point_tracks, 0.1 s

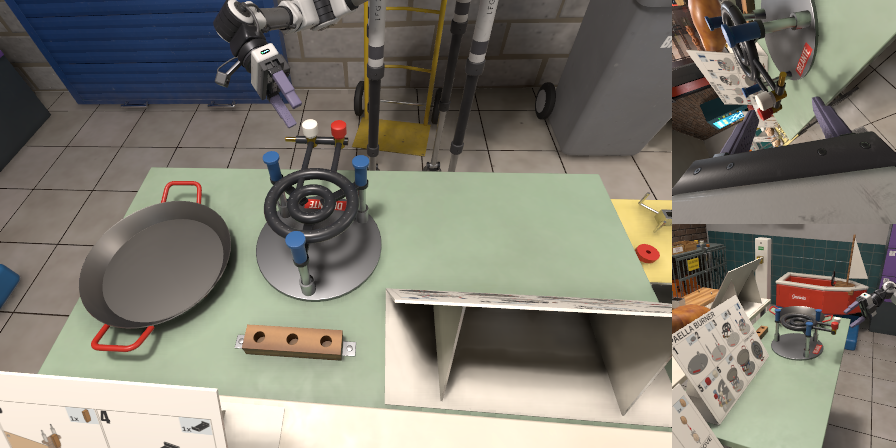R -90 -229 762, 54 84 -4, -22 19 96, 76. Base. Camera 616, -7 -61 -79
0: (259.6, 62.6, 0.767)
1: (293.7, 99.0, 0.717)
2: (288.6, 121.5, 0.808)
base: (0.000, 0.000, 0.000)

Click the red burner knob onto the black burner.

0: (268.6, 74.3, 0.779)
1: (304.0, 101.4, 0.713)
2: (300.9, 129.6, 0.802)
